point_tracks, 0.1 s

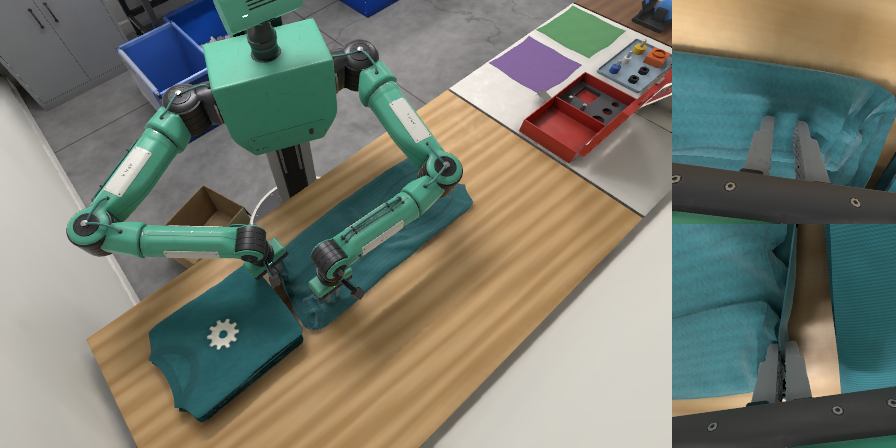R -171 134 1159, 18 42 89, -75 64 -15, 4. L -14 200 1121, 0 56 83, -78 52 -35, 19. Base. Camera 1900, -7 -51 -86
0: (262.1, 254.8, 1.052)
1: (279.3, 266.4, 1.161)
2: (272.8, 272.0, 1.157)
10: (329.5, 274.8, 1.022)
11: (324.7, 298.2, 1.114)
12: (335.6, 290.1, 1.128)
base: (0.000, 0.000, 0.000)

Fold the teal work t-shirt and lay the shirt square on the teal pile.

0: (262.1, 254.9, 1.052)
1: (279.2, 266.6, 1.161)
2: (272.8, 272.0, 1.157)
10: (327.9, 276.7, 1.024)
11: (322.6, 300.4, 1.116)
12: (335.5, 290.6, 1.132)
